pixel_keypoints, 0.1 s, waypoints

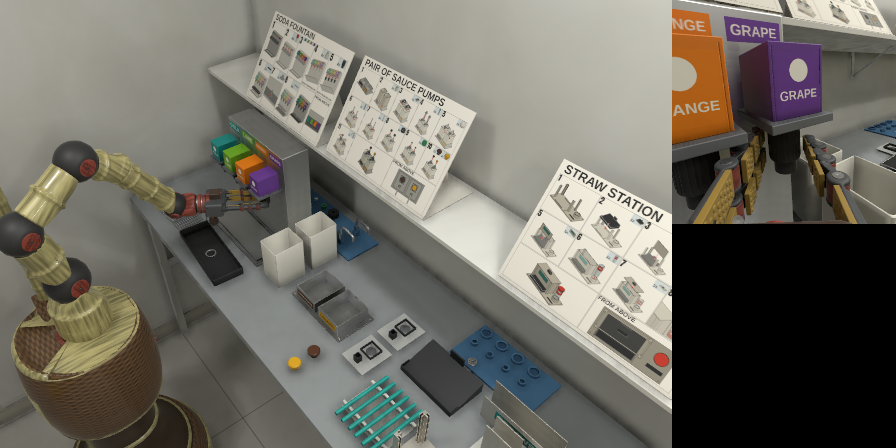R -245 -79 1886, 99 -7 8, 10 66 -74, 43. Base. Camera 1398, -2 -76 -65

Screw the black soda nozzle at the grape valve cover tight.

R388464504425456498424470503 B500500500
